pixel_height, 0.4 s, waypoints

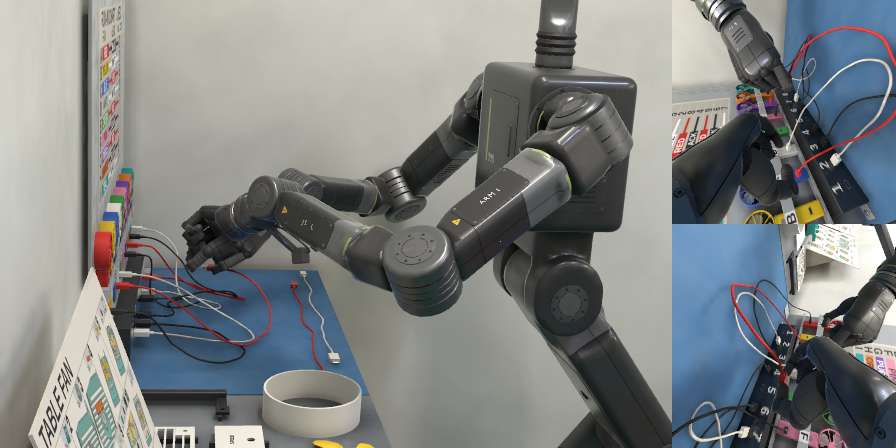R -196 504 1716, -77 64 6, -7 0 -100, 5, tips 17 33 106, 18 61 109, 7 46 61, -10 44 55, -22 42 50. L -225 457 1572, -76 64 -11, 14 0 -99, 15, tips 17 -26 106, 17 -68 108, 6 -43 74, -10 -40 66, -21 -39 59. Base. Camera 601, 1 23 97, 100 -6 0

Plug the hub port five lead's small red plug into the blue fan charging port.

R211268096500500500495t501510494i502489494m500500501r500500501l501500501 L183264144500500500501t500500500i500500500m500500500r500500499l500500500 B500500500
